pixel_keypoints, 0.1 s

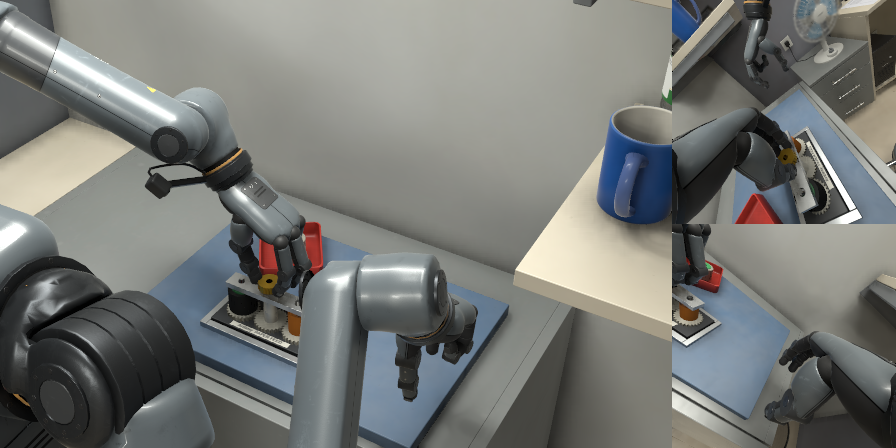R 102 161 1088, -1 80 59, 51 -51 69, 60, tips 17 9 124, 27 85 125, 6 85 125, -13 40 66. L -87 69 1230, 0 81 58, -88 -27 38, 20, tips 17 -30 123, 25 -67 125, 6 -65 124, -14 -42 57. Camera 885, 1 -81 -59

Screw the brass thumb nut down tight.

R595591500571747498605679501t500500500i500500500m500500500r500501499 L428464500424574499439585501t500487496i499509497m500505498r500499499
